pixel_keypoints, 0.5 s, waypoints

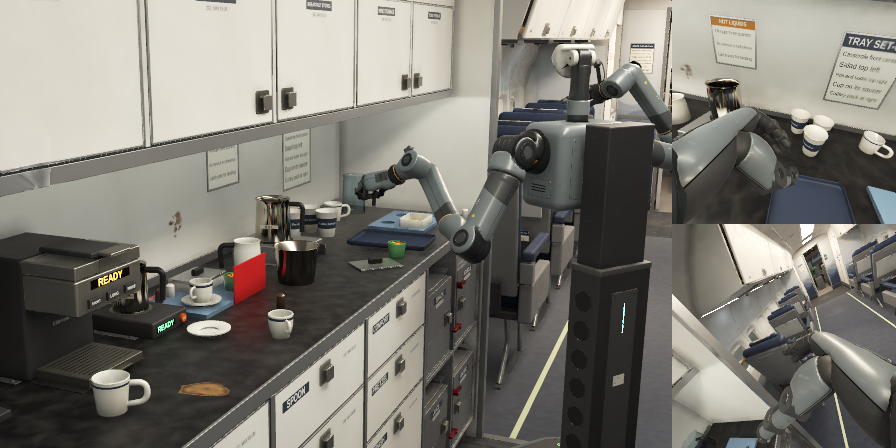R 798 -422 2895, -79 29 55, 53 -16 84, 96, tips 17 -13 122, 29 106 123, 6 107 125, -18 107 121. L 113 -96 2747, -12 55 83, 99 5 11, 29, tips 17 -24 123, 26 -69 124, 6 -70 124, -13 -40 66. Base. Camera 664, 0 -98 -21

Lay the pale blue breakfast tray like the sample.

R764295500 L518434439515469442497469435t499503501i500497500m500497501r500500500 B500500500
